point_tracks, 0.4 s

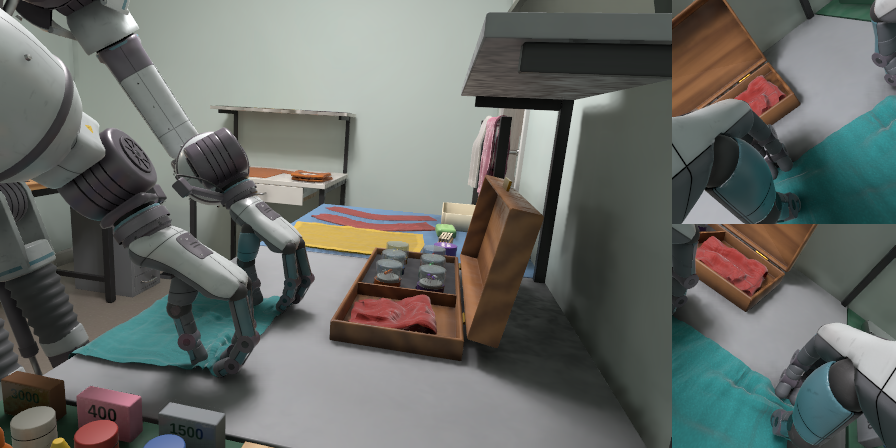R -158 165 590, -5 97 22, 98 9 -15, 15, tips 22 43 151, 30 77 153, 6 79 154. L -110 123 784, -5 98 21, -95 -11 28, 28, tips 21 -34 153, 30 -82 155, 6 -82 154. Camera 1096, 6 -97 -22
0: (209.2, 262.7, 0.563)
1: (196.8, 351.6, 0.593)
2: (222.7, 355.3, 0.587)
3: (0.022, 0.043, 0.151)
4: (0.030, 0.077, 0.153)
5: (0.006, 0.079, 0.154)
10: (271.4, 226.6, 0.759)
11: (256.5, 294.0, 0.791)
12: (282.8, 298.5, 0.777)
13: (0.021, -0.034, 0.153)
14: (0.030, -0.082, 0.155)
15: (0.006, -0.082, 0.154)

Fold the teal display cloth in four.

0: (233.5, 268.4, 0.557)
1: (218.9, 358.0, 0.586)
2: (247.3, 362.0, 0.580)
3: (0.022, 0.041, 0.152)
4: (0.030, 0.080, 0.154)
5: (0.006, 0.079, 0.153)
10: (289.4, 231.0, 0.753)
11: (274.3, 298.9, 0.784)
12: (299.9, 303.3, 0.772)
13: (0.022, -0.037, 0.153)
14: (0.030, -0.082, 0.154)
15: (0.005, -0.083, 0.154)
